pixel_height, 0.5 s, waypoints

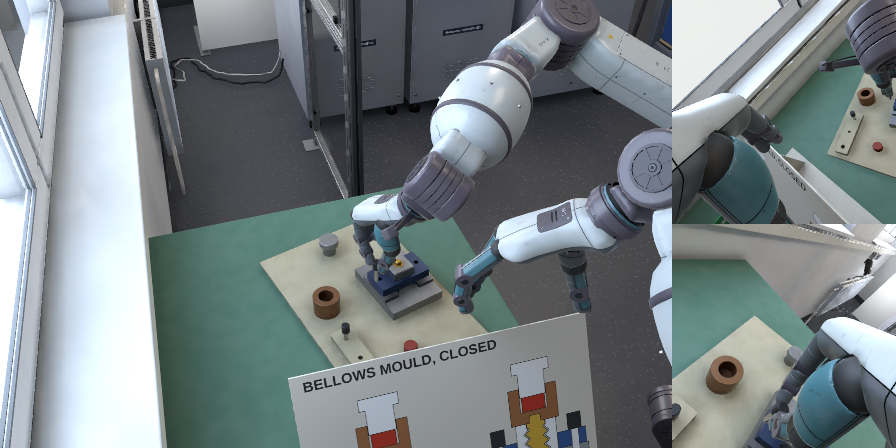R 38 870 905, 0 100 -1, -64 0 77, 1, tips 21 42 152, 25 72 154, 9 55 79. L 213 655 605, 0 100 0, 99 0 -14, 119, tips 21 14 152, 30 -130 154, 6 -130 154. Camera 998, -3 65 76, 100 4 0

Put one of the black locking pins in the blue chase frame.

R379253120501520499499t502509498i501491497m500500500 L523296343
